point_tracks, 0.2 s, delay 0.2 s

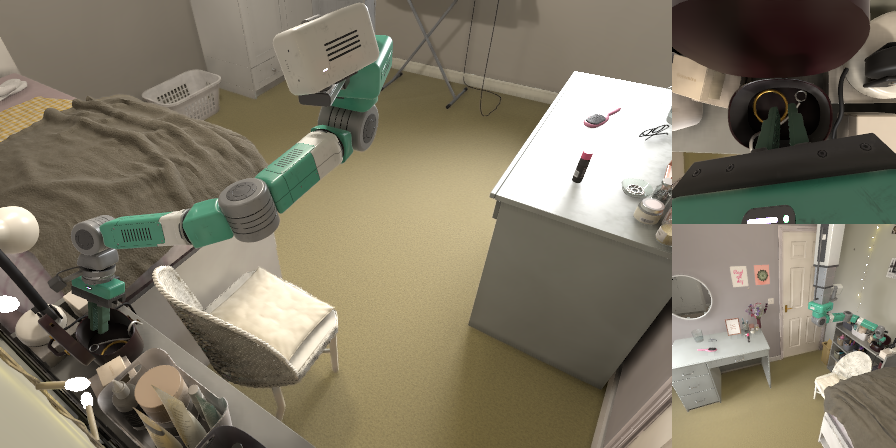R -542 233 1001, -14 94 30, -91 -24 32, 13. Base. Camera 1739, -5 -74 -68
0: (97.3, 277.4, 0.965)
1: (103.5, 327.2, 0.996)
2: (92.9, 322.6, 1.006)
base: (0.000, 0.000, 0.000)

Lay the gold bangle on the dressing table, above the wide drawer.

0: (98.4, 289.4, 0.980)
1: (105.6, 338.0, 1.011)
2: (94.8, 333.8, 1.021)
